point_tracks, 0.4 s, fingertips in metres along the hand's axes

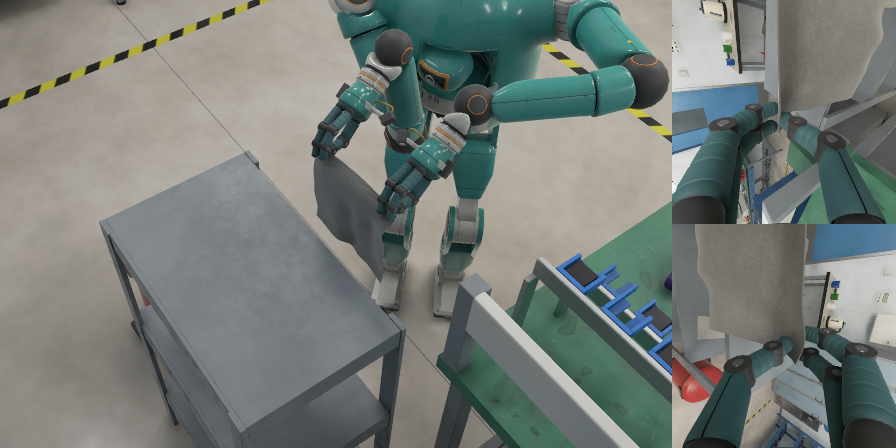R -20 -133 1485, -55 84 5, -36 -18 -92, 0, tips 0 2 144, 12 25 145, -12 12 148. L 99 -23 1396, -61 79 11, 44 21 87, 0, tips 0 1 145, 12 -13 148, -12 -14 148. Camera 2152, 1 -63 -78
0: (359.4, 99.0, 1.479)
1: (326.5, 153.9, 1.495)
2: (322.6, 151.1, 1.476)
3 thumb: (0.000, 0.002, 0.144)
4 index: (0.012, 0.025, 0.145)
5 middle: (-0.012, 0.012, 0.148)
10: (432.7, 156.2, 1.382)
11: (392.8, 211.2, 1.405)
12: (388.6, 208.6, 1.387)
13 thumb: (0.000, 0.001, 0.145)
14 index: (0.012, -0.013, 0.148)
15 middle: (-0.012, -0.014, 0.148)

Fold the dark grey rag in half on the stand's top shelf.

0: (359.5, 100.8, 1.484)
1: (326.7, 155.4, 1.499)
2: (322.8, 152.7, 1.481)
3 thumb: (0.000, 0.014, 0.137)
4 index: (0.012, 0.020, 0.144)
5 middle: (-0.012, -0.005, 0.141)
10: (433.1, 158.4, 1.387)
11: (393.3, 213.2, 1.409)
12: (389.1, 210.7, 1.392)
13 thumb: (0.000, -0.014, 0.137)
14 index: (0.012, 0.002, 0.141)
15 middle: (-0.012, 0.001, 0.141)
